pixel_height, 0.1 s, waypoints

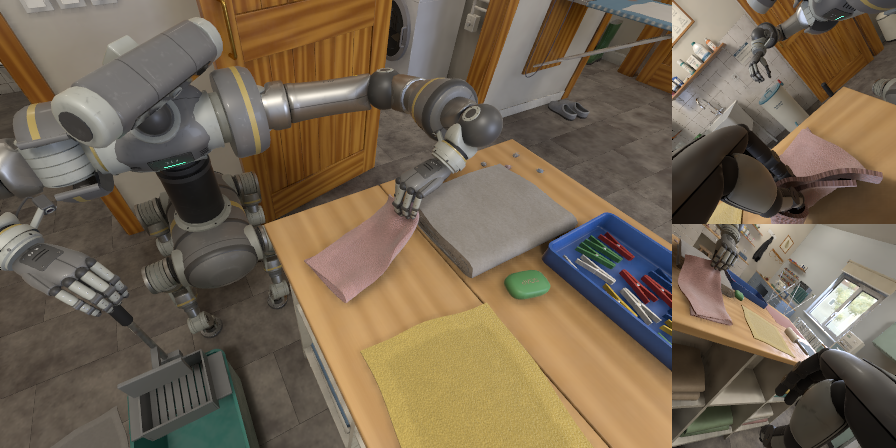R -344 441 256, 33 94 -11, 89 -35 -30, 30, tips 13 18 104, 17 61 106, 3 60 105, -11 61 103, -23 63 92. L 129 463 461, -18 98 -9, 86 21 46, 3, tips 13 -27 106, 17 -43 106, 3 -42 106, -11 -38 102, -23 -40 92. Camera 563, 0 74 67, 100 0 0

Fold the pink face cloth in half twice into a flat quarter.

R110292122500500501499t500501500i500500500r500500500l500500500 L395208107505497490498t501478492i500508497m501506497r500500500l500500500
